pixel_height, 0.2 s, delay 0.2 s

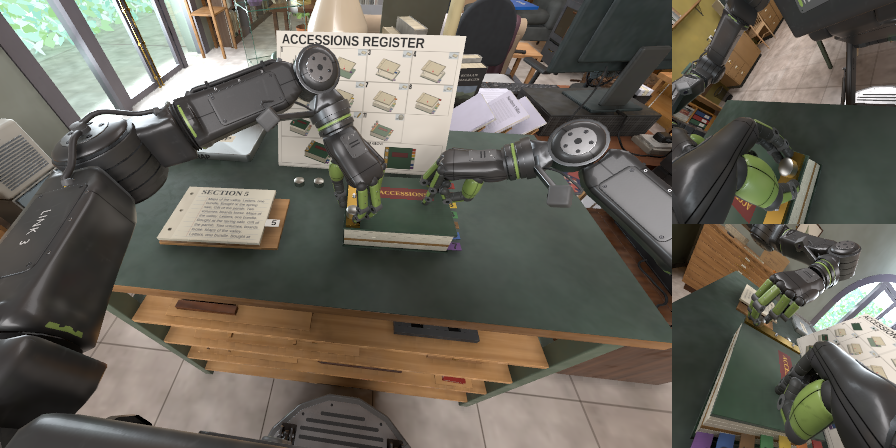R 184 364 379, -34 93 11, -89 -36 29, 0, tips 21 44 80, 16 52 126, 6 44 75, -10 40 66, -20 34 61. L 28 349 345, 0 100 -1, -68 1 74, 28, tips 14 -25 125, 24 -68 126, 6 -69 125, -10 -40 66, -21 -39 60. Base. Head 7 49. Camera 432, 0 75 66, 100 0 0

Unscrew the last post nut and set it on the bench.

R428204057499500498500t500500500i501495499m500499499r500500500l500500500 L350207083501500501489t501494500i500506500m500505500r500500500l500500499 B500500500
